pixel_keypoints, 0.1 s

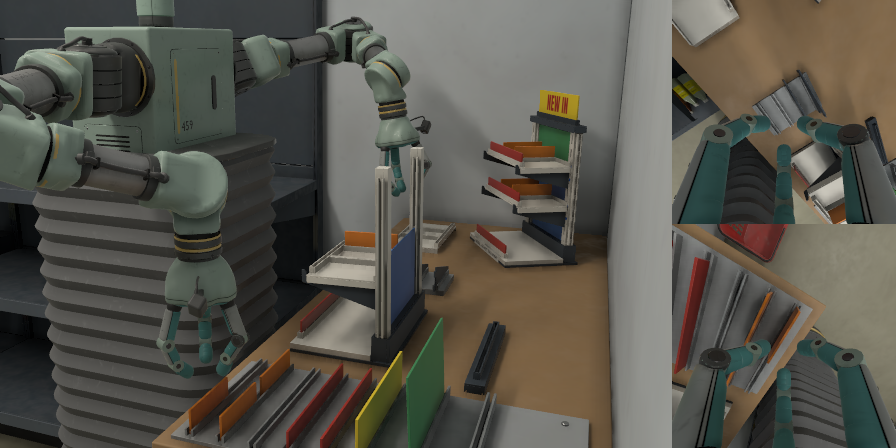R -175 184 924, 0 97 26, -93 -9 35, 36, tips 0 -26 147, 22 13 146, -22 13 147. L 147 -79 1479, 17 97 19, 92 -9 -39, 36, tips 0 26 146, 23 -13 146, -22 -13 147. Base. Camera 1260, 0 -97 -25

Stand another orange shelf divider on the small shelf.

R363579498386711498349701497t500499500i499500500m501500500 L559361500582441499554446501i500500500m500500500 B500500500
